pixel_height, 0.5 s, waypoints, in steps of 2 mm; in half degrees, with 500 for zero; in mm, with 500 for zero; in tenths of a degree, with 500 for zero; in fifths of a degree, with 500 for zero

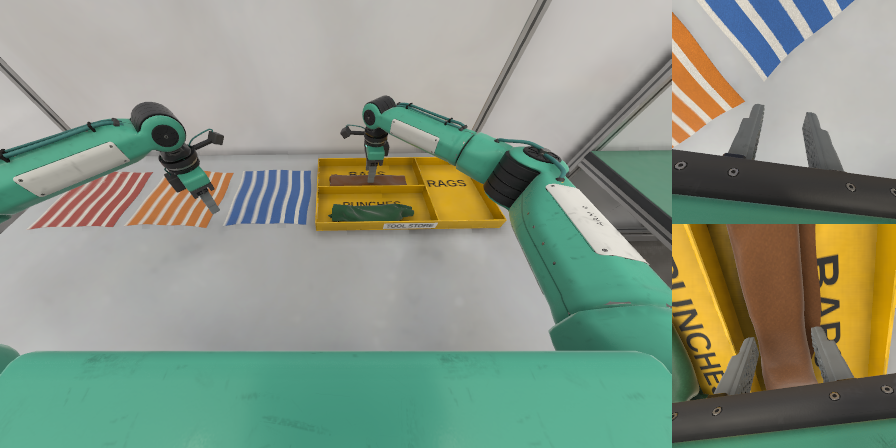R 118 504 615, 0 100 1, -2 -1 100, 54. L -328 429 401, 1 100 1, 67 0 -74, 39. Base. Head 0 52. Camera 1355, 0 79 61, 100 0 0

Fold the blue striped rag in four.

R365164446500500500497 L218194453500524500500 B500500500 E500500
